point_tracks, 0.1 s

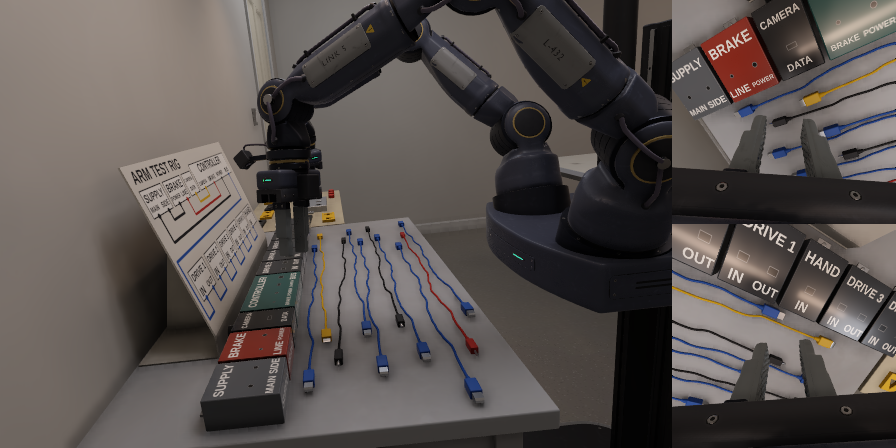R -81 -86 1180, 3 92 39, -55 -31 77, 27. L -67 36 693, 5 99 9, 51 -10 86, 31. Base. Camera 371, -10 -96 -25
0: (302.3, 147.6, 1.133)
1: (309.5, 193.4, 1.162)
2: (300.9, 189.0, 1.198)
10: (288.7, 170.0, 0.682)
11: (302.2, 243.3, 0.715)
12: (283.3, 248.1, 0.672)
base: (0.000, 0.000, 0.000)

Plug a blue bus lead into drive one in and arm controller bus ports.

0: (301.1, 153.9, 1.120)
1: (312.2, 197.7, 1.165)
2: (301.2, 194.1, 1.192)
10: (287.4, 179.8, 0.675)
11: (306.3, 254.9, 0.690)
12: (284.2, 258.6, 0.658)
